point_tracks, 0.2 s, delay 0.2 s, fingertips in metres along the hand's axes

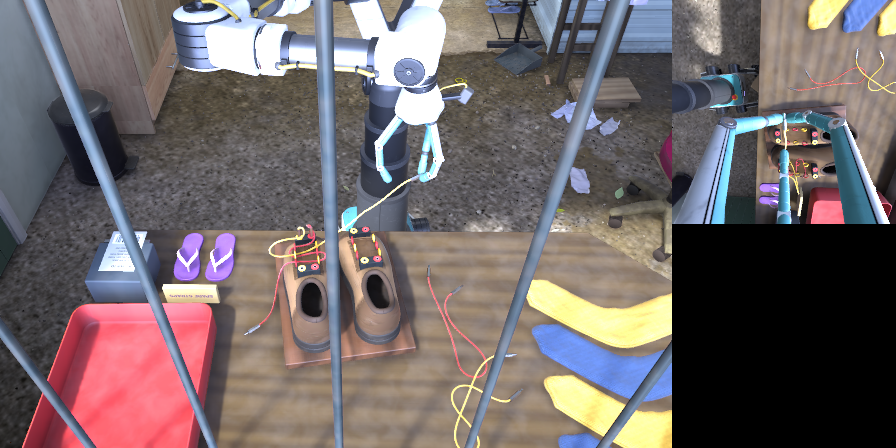R 162 -98 1151, 10 68 72, -45 68 -58, 39, tips 0 -8 199, 8 5 199, -52 30 200. Base. Camera 1835, -2 -69 -72
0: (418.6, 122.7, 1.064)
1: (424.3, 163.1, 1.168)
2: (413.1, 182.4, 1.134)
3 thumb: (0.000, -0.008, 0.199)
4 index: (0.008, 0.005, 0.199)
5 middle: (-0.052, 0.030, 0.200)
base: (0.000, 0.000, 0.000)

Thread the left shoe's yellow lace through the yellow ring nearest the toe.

0: (419.0, 121.8, 1.063)
1: (423.5, 164.6, 1.163)
2: (415.2, 179.1, 1.137)
3 thumb: (0.000, -0.002, 0.196)
4 index: (0.003, -0.004, 0.195)
